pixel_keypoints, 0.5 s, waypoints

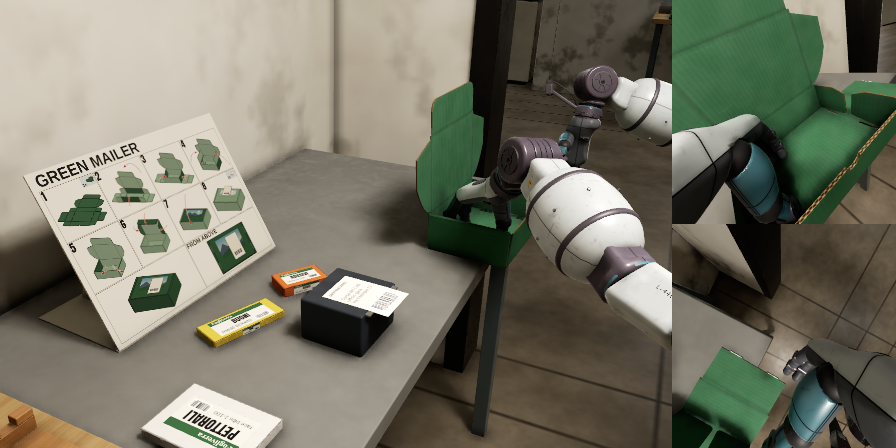R 535 -105 1539, -48 76 -44, 28 61 74, 102, tips 21 -3 153, 30 119 155, 6 119 155. L 297 29 1311, 9 84 53, 65 35 -68, 64, tips 21 -16 153, 30 -100 155, 6 -100 155. Base. Camera 596, 0 -91 -42

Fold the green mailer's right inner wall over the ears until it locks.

R730374467717407464711453479t500499500i500500500m500501500 L643455505659541503624517507t496500500i500500500m501494502 B500500500
